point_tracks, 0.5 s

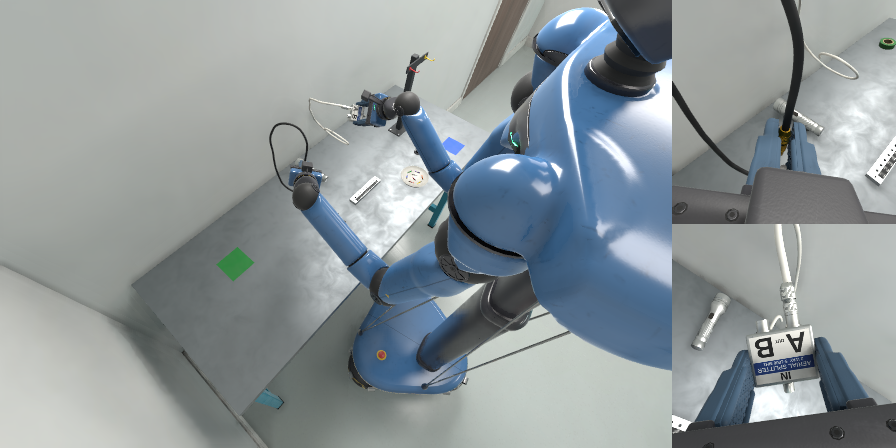R 82 -387 1111, -57 -16 80, 16 -98 -9, 54. L -104 -191 1039, -11 -53 84, 97 13 21, 11. Base. Camera 1074, 2 -54 -84
0: (381.8, 108.7, 1.014)
1: (356.5, 123.7, 1.114)
2: (360.1, 102.3, 1.108)
10: (304.3, 180.0, 0.938)
11: (308.0, 165.8, 1.042)
12: (298.5, 164.2, 1.036)
base: (0.000, 0.000, 0.000)

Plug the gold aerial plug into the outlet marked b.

0: (362.1, 129.1, 0.942)
1: (335.8, 134.8, 1.038)
2: (338.5, 114.3, 1.017)
10: (289.1, 172.4, 0.916)
11: (295.3, 145.2, 0.987)
12: (290.5, 148.3, 0.997)
